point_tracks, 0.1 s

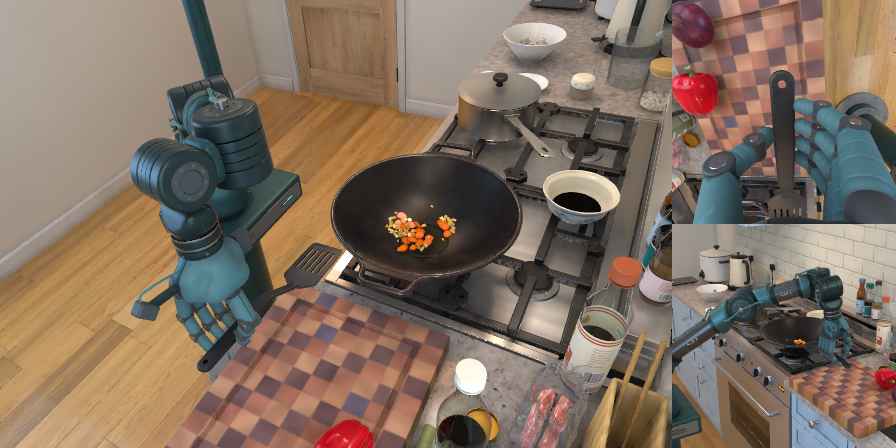R -145 148 687, 15 83 54, -79 -22 57, 19, tips 0 -19 144, 35 18 146, 12 18 146, -12 18 146, -35 17 146. Camera 1655, -10 -74 -66
0: (206.5, 261.7, 0.622)
1: (241.2, 333.6, 0.676)
2: (222.8, 324.1, 0.698)
3: (0.000, -0.019, 0.144)
4: (0.035, 0.018, 0.146)
5: (0.012, 0.018, 0.146)
6: (-0.012, 0.018, 0.146)
7: (-0.035, 0.017, 0.146)

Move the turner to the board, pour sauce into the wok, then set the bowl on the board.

0: (196.5, 298.9, 0.634)
1: (228.1, 360.2, 0.699)
2: (217.4, 352.8, 0.713)
3: (0.000, 0.002, 0.134)
4: (0.035, 0.009, 0.144)
5: (0.012, 0.008, 0.143)
6: (-0.012, 0.008, 0.143)
7: (-0.035, 0.009, 0.144)
